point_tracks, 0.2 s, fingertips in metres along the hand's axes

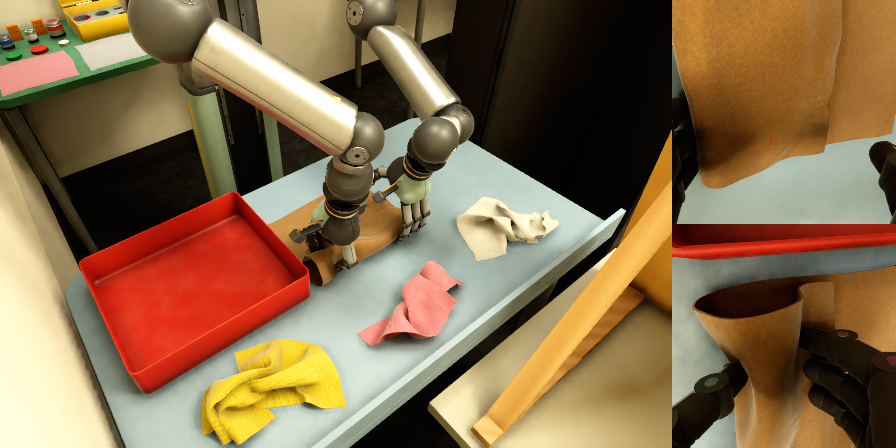R -12 55 911, -14 56 82, -59 -71 38, 37, tips 0 -34 144, 23 18 146, 0 21 146, -23 24 146. L 116 -40 979, -22 43 87, -56 -79 25, 120, tips 0 70 145, 23 -68 146, 0 -68 147, -23 -68 146. Base. Camera 714, -2 -71 -70
0: (337.8, 216.0, 0.812)
1: (337.6, 261.5, 0.900)
2: (320.6, 240.1, 0.922)
3 thumb: (0.000, -0.034, 0.144)
4 index: (0.023, 0.018, 0.146)
5 middle: (0.000, 0.021, 0.146)
6 ring: (-0.023, 0.024, 0.146)
10: (410.0, 174.7, 0.874)
11: (370.3, 179.2, 0.996)
12: (409.4, 230.5, 0.961)
13 thumb: (0.000, 0.070, 0.145)
14 index: (0.023, -0.068, 0.146)
15 middle: (0.000, -0.068, 0.147)
16 ring: (-0.023, -0.068, 0.146)
base: (0.000, 0.000, 0.000)

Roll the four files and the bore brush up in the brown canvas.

0: (337.5, 216.7, 0.814)
1: (337.4, 261.9, 0.901)
2: (320.5, 240.7, 0.923)
4 index: (0.023, 0.019, 0.147)
5 middle: (0.000, 0.020, 0.146)
10: (410.2, 174.9, 0.874)
11: (370.4, 179.1, 0.996)
12: (409.5, 230.7, 0.961)
15 middle: (0.000, -0.069, 0.146)
